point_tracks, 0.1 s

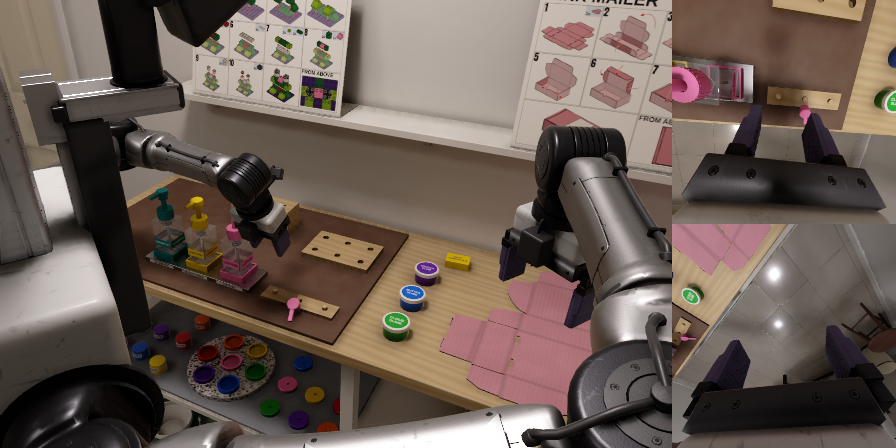R 257 81 659, -1 86 50, 50 44 -74, 94. L -131 35 1064, 17 65 74, 87 26 -42, 51. Base. Camera 728, 1 -86 -51
0: (565.5, 203.2, 0.599)
1: (509.1, 265.8, 0.702)
2: (582.5, 315.2, 0.617)
10: (252.1, 199.8, 0.975)
11: (283.9, 245.8, 1.049)
12: (254.7, 235.9, 1.079)
base: (0.000, 0.000, 0.000)

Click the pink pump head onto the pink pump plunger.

0: (565.7, 203.4, 0.599)
1: (509.2, 265.9, 0.702)
2: (582.7, 315.4, 0.617)
10: (269.0, 229.9, 0.969)
11: (301.4, 269.3, 1.050)
12: (270.8, 259.8, 1.077)
